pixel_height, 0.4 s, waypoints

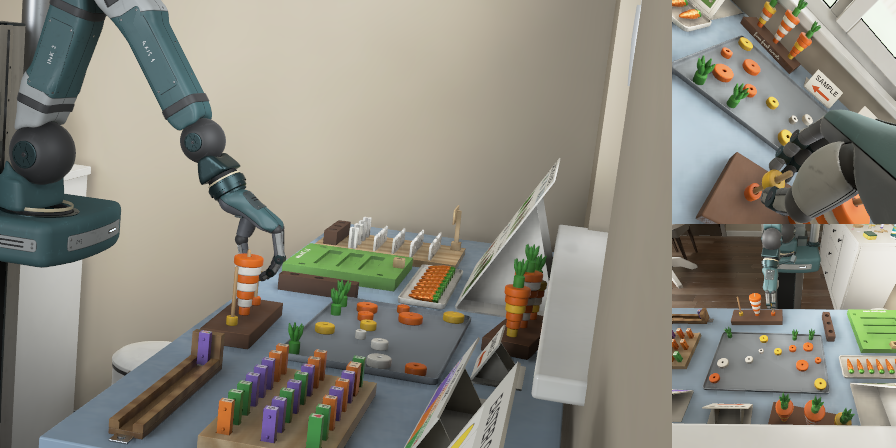R -91 432 1848, 0 100 0, 94 0 -35, 15, tips 15 32 124, 24 63 125, 7 62 125. Base. Camera 515, 2 18 98, 100 -10 0

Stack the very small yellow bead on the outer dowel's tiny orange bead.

R255285057500500500485t501511497i499494499m500495498
